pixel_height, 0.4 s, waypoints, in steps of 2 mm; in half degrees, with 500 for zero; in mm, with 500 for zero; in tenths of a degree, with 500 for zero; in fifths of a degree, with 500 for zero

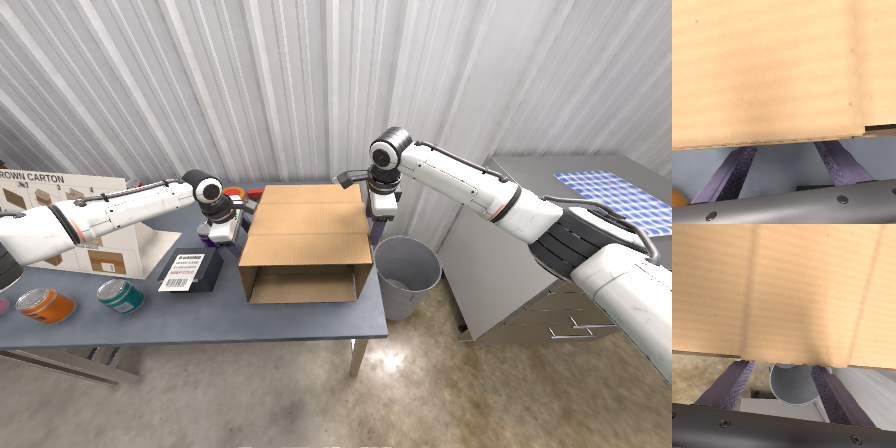R 99 452 430, -1 98 17, -3 -17 98, 80. L -259 540 425, 10 99 14, 5 13 -99, 80. Base. Head 0 46. Camera 1365, 0 72 70, 100 0 0

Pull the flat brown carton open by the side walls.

R399234438487501500500 L251246414500500512500 B500500500
